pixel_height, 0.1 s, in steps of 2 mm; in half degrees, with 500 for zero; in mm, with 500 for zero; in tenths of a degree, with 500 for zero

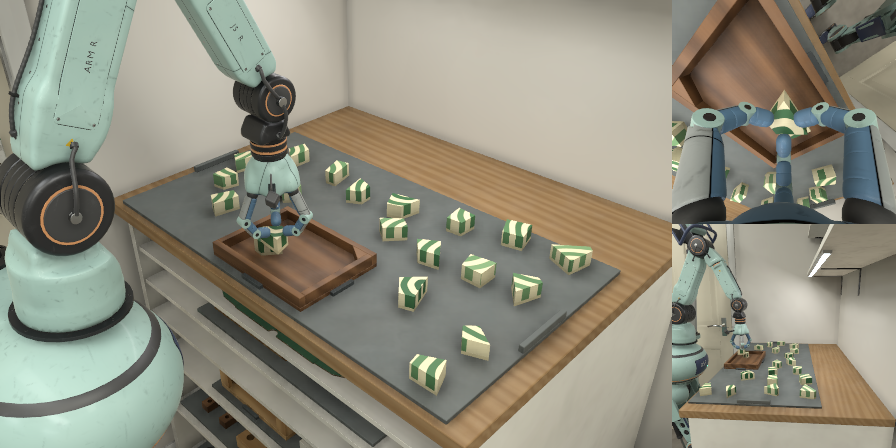R -119 633 1011, 0 100 0, -91 0 41, 26, tips 0 -21 132, 18 10 132, -18 10 132. Base. Camera 1592, -1 52 85, 100 3 0

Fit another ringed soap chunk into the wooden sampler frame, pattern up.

R275231479500498498485t500507496i491495495m509495495 B500500500
